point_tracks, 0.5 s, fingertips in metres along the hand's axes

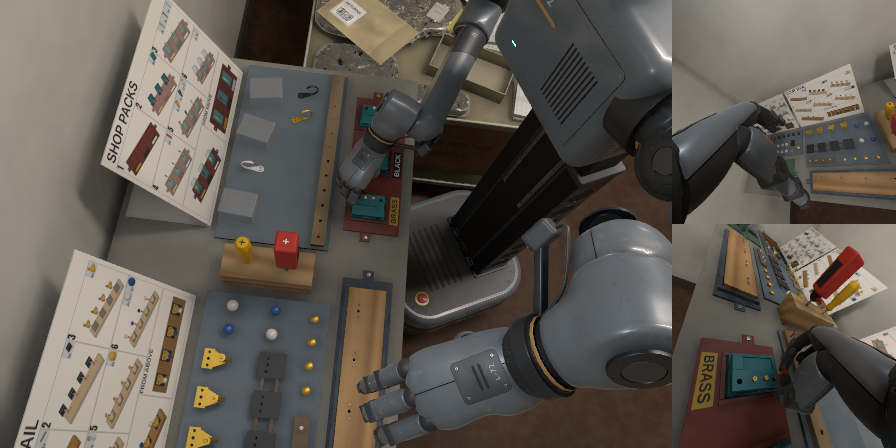R 45 -68 1166, -11 40 91, -65 66 -37, 0, tips 17 36 107, 24 53 109, 6 43 68, -13 41 60. L 90 155 525, -6 36 93, 94 -30 17, 96, tips 17 13 122, 29 -106 123, 6 -107 125, -18 -107 121. Base. Camera 1097, 6 -36 -93
0: (363.5, 166.2, 1.057)
1: (358.0, 189.9, 1.170)
2: (352.3, 195.6, 1.163)
3 thumb: (0.017, 0.036, 0.107)
4 index: (0.024, 0.053, 0.109)
5 middle: (0.006, 0.043, 0.068)
6 ring: (-0.013, 0.041, 0.060)
10: (455.8, 364.1, 0.413)
11: (474.5, 356.7, 0.535)
12: (370.4, 396.8, 0.515)
13 thumb: (0.017, 0.013, 0.122)
14 index: (0.029, -0.106, 0.123)
15 middle: (0.006, -0.107, 0.125)
16 ring: (-0.018, -0.107, 0.121)
base: (0.000, 0.000, 0.000)

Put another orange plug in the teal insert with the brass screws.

0: (363.1, 167.3, 1.062)
1: (357.5, 190.6, 1.175)
2: (351.9, 196.3, 1.168)
3 thumb: (0.018, 0.039, 0.107)
4 index: (0.025, 0.050, 0.107)
5 middle: (0.006, 0.043, 0.067)
6 ring: (-0.013, 0.041, 0.059)
